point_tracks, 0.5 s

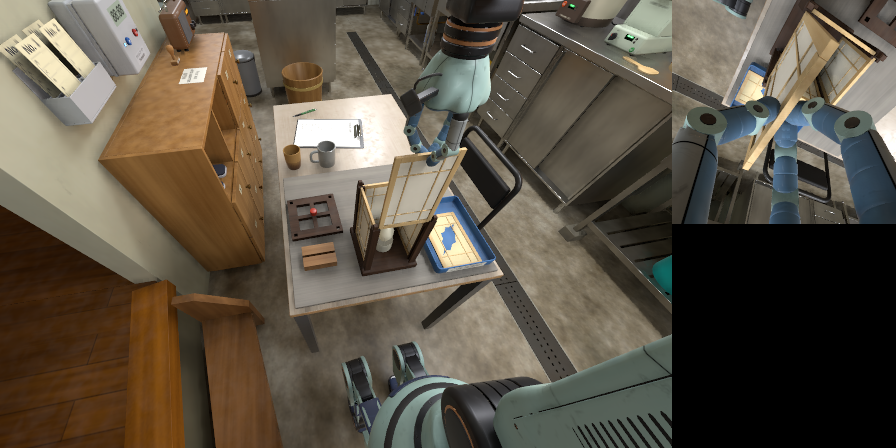R 157 -118 417, 1 61 79, -19 -77 61, 2, tips 0 -12 146, 6 5 145, -5 5 145. Base. Camera 707, 0 -58 -81
0: (454.7, 75.5, 0.323)
1: (431.3, 156.8, 0.411)
2: (426.0, 149.1, 0.424)
3: (0.000, -0.012, 0.146)
4: (0.006, 0.005, 0.145)
5: (-0.005, 0.005, 0.145)
base: (0.000, 0.000, 0.000)

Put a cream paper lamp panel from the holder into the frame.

0: (437.1, 124.0, 0.379)
1: (420.2, 187.2, 0.465)
2: (415.0, 178.1, 0.481)
3: (0.000, 0.005, 0.137)
4: (-0.012, -0.007, 0.131)
5: (0.012, -0.007, 0.132)
